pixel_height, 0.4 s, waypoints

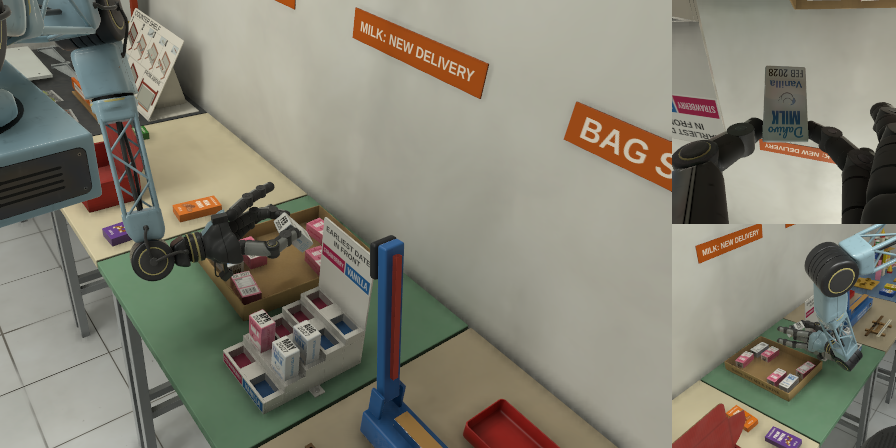R -49 721 1030, 91 -8 41, -41 -3 91, 42, tips 0 -34 175, 30 104 172, 0 32 179, -30 104 172. Camera 925, 5 57 82, 100 -8 0

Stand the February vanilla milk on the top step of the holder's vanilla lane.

R296254209487485525485t500504499i500500500m500493499r500500500
